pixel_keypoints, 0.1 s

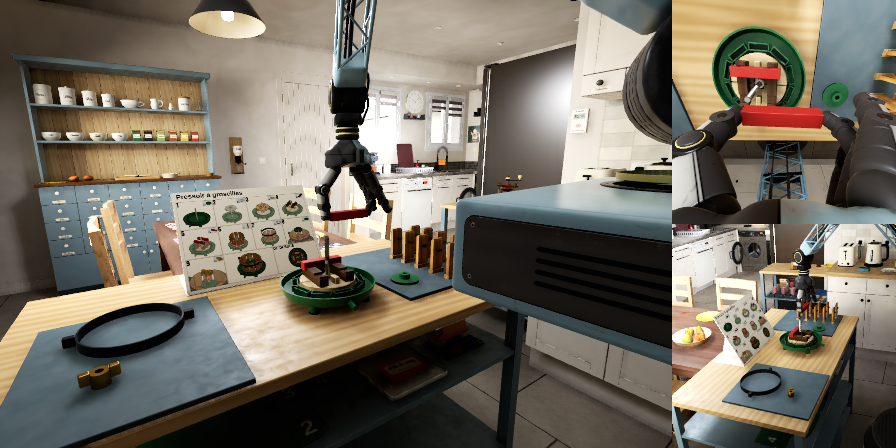R 32 -38 880, 2 98 20, 87 -11 47, 103, tips 0 -66 176, 30 98 175, 0 60 178, -30 104 173. Camera 360, -2 -98 -19

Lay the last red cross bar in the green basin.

R499422451481498455519491449t500538496i500500500m500445487r500505497
